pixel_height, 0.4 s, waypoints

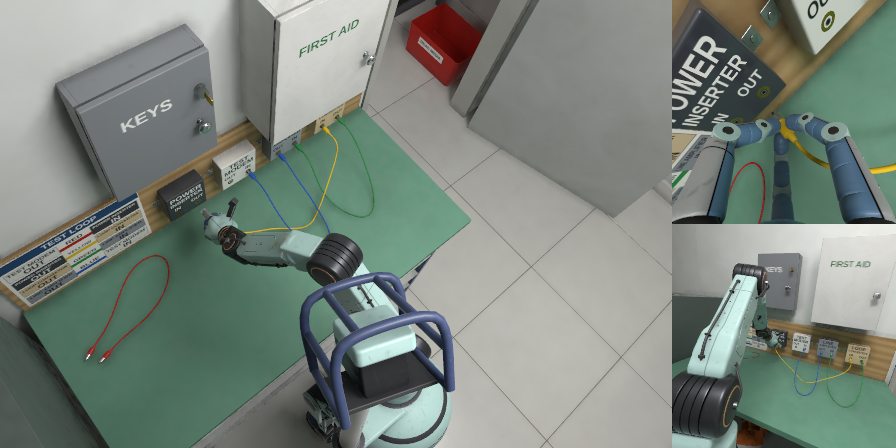R -180 1540 774, -42 63 65, 60 73 -32, 10, tips 0 -13 143, 13 3 145, -13 3 145. Base. Camera 1677, 12 89 45, 99 -13 0

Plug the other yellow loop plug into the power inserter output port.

R208215135503506503490t500500500i490498495m510498496 B500500500
